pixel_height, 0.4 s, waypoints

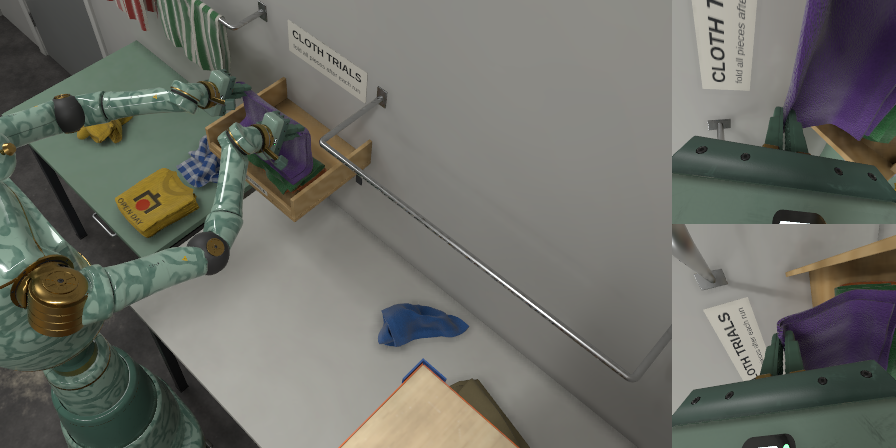R -84 1259 1188, 64 46 62, -32 89 -33, 5. L -229 1260 1335, 62 47 63, -34 88 -33, 5. Base. Camera 1776, 1 81 58, 100 -1 0

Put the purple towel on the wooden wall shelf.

R306132487505500494499 L253092484505500494499 B500500500
